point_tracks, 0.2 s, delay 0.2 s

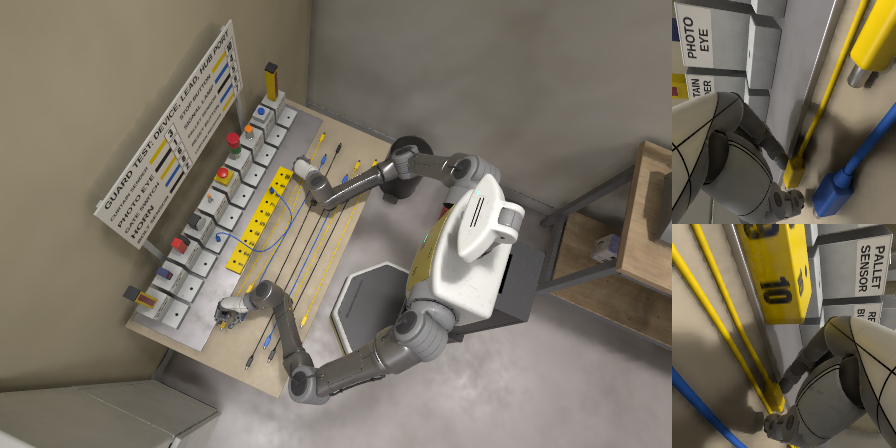R -116 -245 1734, 21 -38 90, -89 -46 2, 13, tips 15 30 134, 16 71 135, 7 47 80, -11 44 71. L -396 354 1497, -36 83 42, 92 39 2, 13, tips 15 -30 134, 17 -71 136, 6 -47 80, -11 -43 71. Base. Camera 1580, 10 -33 -94
0: (298.7, 171.5, 1.626)
1: (310.5, 165.6, 1.734)
2: (303.5, 162.0, 1.735)
3: (0.015, 0.030, 0.134)
4: (0.016, 0.071, 0.135)
5: (0.007, 0.047, 0.080)
6: (-0.011, 0.044, 0.071)
10: (233.1, 296.5, 1.446)
11: (228.6, 323.7, 1.497)
12: (220.2, 320.2, 1.496)
13: (0.015, -0.030, 0.134)
14: (0.017, -0.071, 0.136)
15: (0.006, -0.047, 0.080)
16: (-0.011, -0.043, 0.071)
base: (0.000, 0.000, 0.000)

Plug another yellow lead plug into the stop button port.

0: (298.8, 171.8, 1.628)
1: (310.1, 165.7, 1.736)
2: (304.1, 162.6, 1.737)
3: (0.016, 0.034, 0.134)
4: (0.016, 0.066, 0.135)
10: (233.4, 296.7, 1.448)
11: (228.5, 323.7, 1.498)
12: (221.0, 320.6, 1.498)
13: (0.016, -0.033, 0.134)
14: (0.017, -0.067, 0.135)
